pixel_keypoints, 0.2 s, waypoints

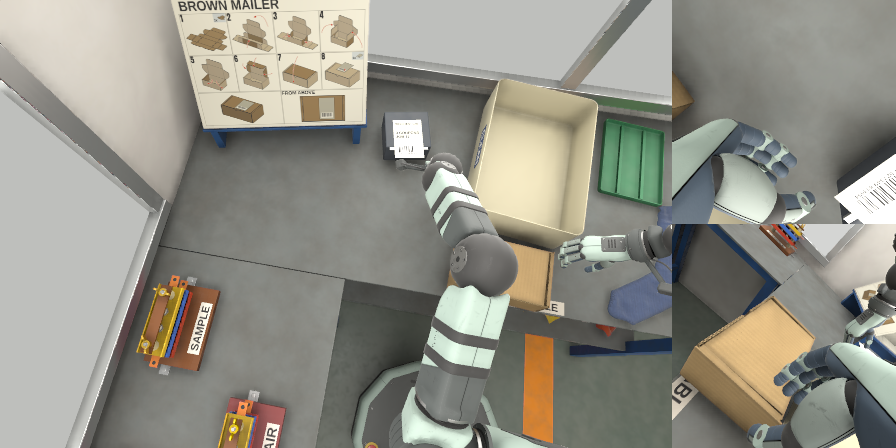R 534 93 894, -6 45 89, -97 -25 6, 40, tips 13 13 104, 18 65 105, 3 66 105, -11 66 102. L 233 -133 1013, 5 -59 81, -18 -80 -57, 26, tips 13 -20 104, 17 -58 105, 4 -59 106, -11 -59 102. Base. Camera 1827, 0 -33 -94

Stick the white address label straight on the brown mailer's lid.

R774528500753567500724555500t500500500i500500500m500500500r500500500 L594452514590397503589423511t500500500i500500500m500500500r500500500 B500500500
